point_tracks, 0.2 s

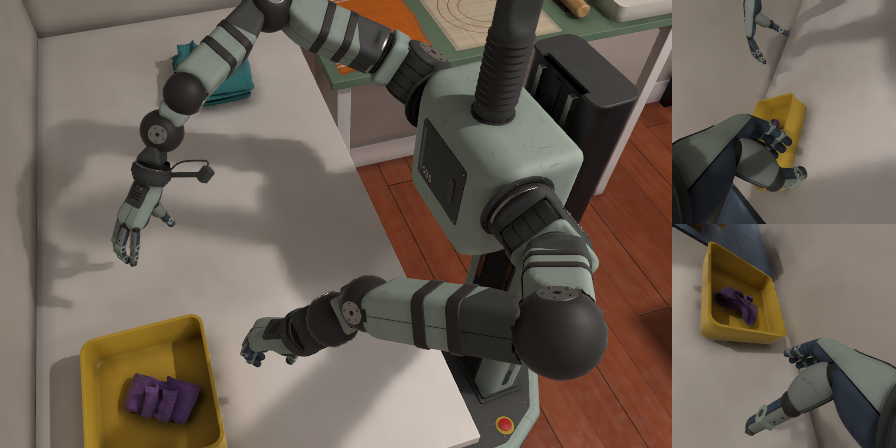R -324 30 1085, 0 64 76, -54 65 -54, 81, tips 13 -11 103, 18 89 104, 3 90 105, -11 90 102. L -92 202 960, -1 64 77, 95 26 -20, 31, tips 12 -18 104, 18 -61 105, 3 -61 106, -11 -61 102. Base. Camera 1001, 0 -64 -76
0: (133.0, 193.4, 0.993)
1: (169.8, 221.5, 1.112)
2: (129.7, 259.5, 1.058)
3: (0.013, -0.011, 0.103)
4: (0.018, 0.089, 0.104)
5: (0.003, 0.090, 0.105)
6: (-0.011, 0.090, 0.102)
10: (269.9, 311.9, 0.868)
11: (290.9, 358.1, 0.954)
12: (260.3, 348.2, 0.965)
13: (0.012, -0.018, 0.104)
14: (0.018, -0.061, 0.105)
15: (0.003, -0.061, 0.106)
16: (-0.011, -0.061, 0.102)
base: (0.000, 0.000, 0.000)

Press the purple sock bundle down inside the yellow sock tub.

0: (132.9, 192.9, 0.994)
1: (169.8, 221.1, 1.113)
2: (129.7, 259.0, 1.059)
4: (0.017, 0.089, 0.104)
5: (0.003, 0.089, 0.105)
6: (-0.011, 0.091, 0.102)
10: (269.8, 311.1, 0.868)
11: (290.7, 357.5, 0.955)
12: (260.1, 347.6, 0.965)
13: (0.012, -0.017, 0.104)
14: (0.018, -0.062, 0.105)
15: (0.003, -0.061, 0.105)
